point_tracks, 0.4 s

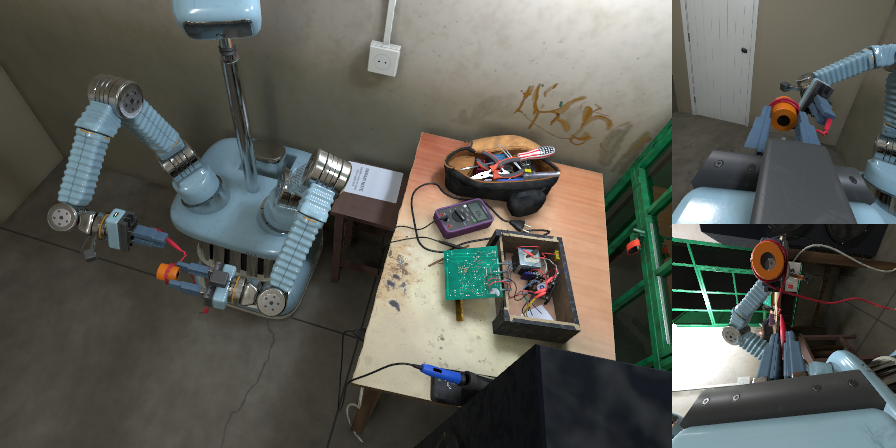R -431 40 1072, 97 25 8, -24 73 64, 8. L -364 119 1005, -97 -25 -8, 16 -80 57, 37. Camera 1729, 4 -58 -82
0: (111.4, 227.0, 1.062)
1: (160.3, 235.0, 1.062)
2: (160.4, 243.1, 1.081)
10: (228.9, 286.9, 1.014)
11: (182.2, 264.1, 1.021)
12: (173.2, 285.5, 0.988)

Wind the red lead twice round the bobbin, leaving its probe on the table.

0: (111.3, 227.0, 1.062)
1: (160.3, 236.1, 1.065)
2: (160.4, 241.9, 1.078)
10: (228.8, 286.9, 1.014)
11: (181.4, 265.9, 1.018)
12: (173.9, 283.6, 0.991)
